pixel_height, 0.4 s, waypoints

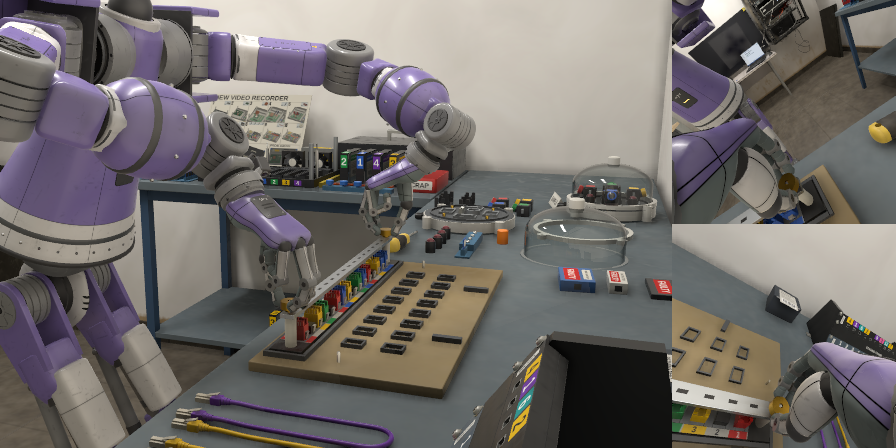R -62 296 921, 4 100 -2, 77 -5 -64, 16, tips 15 31 124, 24 63 125, 6 62 124, -10 43 56. L 91 296 1344, -5 100 1, 94 6 -33, 16, tips 15 -31 124, 24 -62 126, 6 -60 126, -10 -44 55. Base. Camera 384, 0 21 98, 100 0 0

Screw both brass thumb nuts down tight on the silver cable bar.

R288297088498573499501t500499500i500501500m500501500r500500500 L385227087501573500501t500501500i500499500m500499500r500500500 B500500500
